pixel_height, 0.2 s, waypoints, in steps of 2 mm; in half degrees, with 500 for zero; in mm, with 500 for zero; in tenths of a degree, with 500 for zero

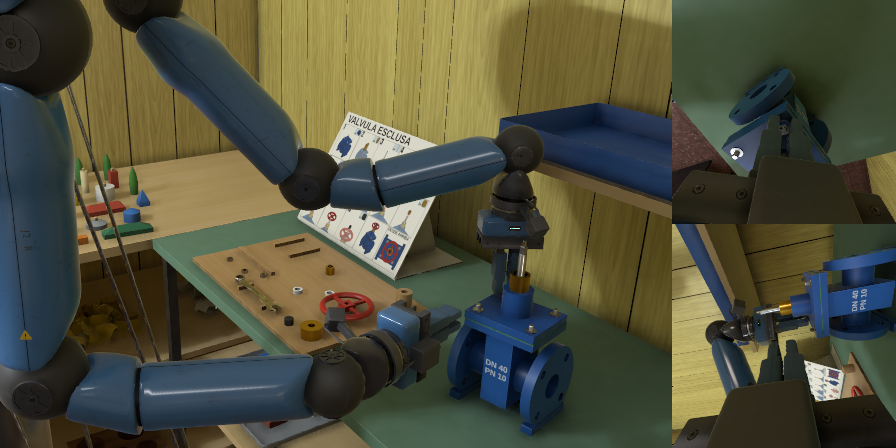R 161 496 920, 69 0 72, 0 100 0, 7. L 280 538 1110, 0 100 -4, 100 0 2, 12. Base. Camera 1497, 1 37 93, 100 -2 0

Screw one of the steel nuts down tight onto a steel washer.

R447318501500500500502 L504285480500553497489 B500500500
